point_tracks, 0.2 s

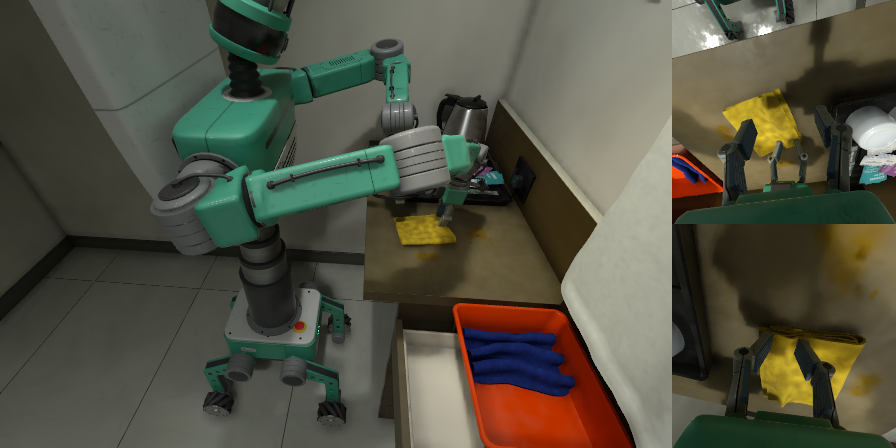R 308 -17 962, -7 70 71, -9 71 -70, 30. L 180 -91 936, 14 77 62, 9 -64 77, 70. Base. Camera 1400, -1 -77 -64
0: (453.9, 184.9, 0.876)
1: (439.4, 211.2, 0.979)
2: (441.8, 223.1, 0.944)
10: (397.3, 153.1, 0.861)
11: (397.3, 182.5, 0.970)
12: (399.1, 200.4, 0.902)
base: (0.000, 0.000, 0.000)

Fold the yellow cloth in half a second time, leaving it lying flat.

0: (454.5, 183.2, 0.875)
1: (439.7, 210.2, 0.977)
2: (442.1, 221.8, 0.942)
10: (397.3, 153.1, 0.861)
11: (397.3, 182.6, 0.970)
12: (399.1, 200.4, 0.902)
